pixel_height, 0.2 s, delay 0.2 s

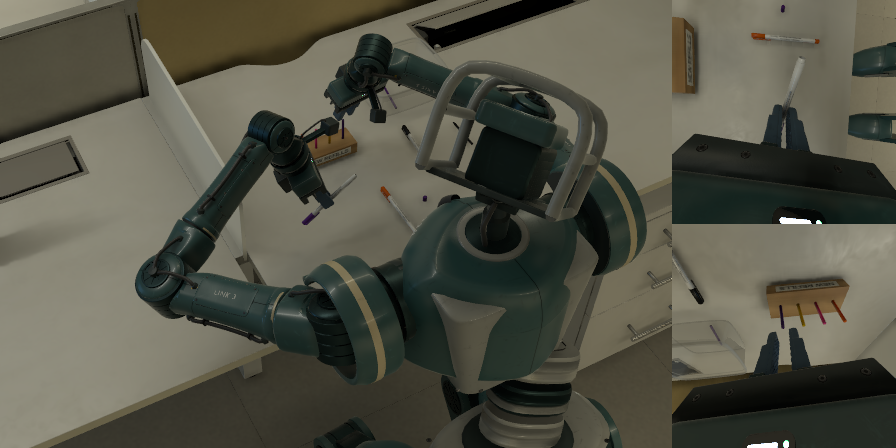R 21 1364 1474, -23 92 30, -80 0 -60, 16. L -15 1354 1235, 42 90 12, 30 -1 -95, 8. Base. Camera 1466, 0 76 66, 100 0 0

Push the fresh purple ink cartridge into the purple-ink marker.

R343115087501500501500 L324197111500500500493 B500500500
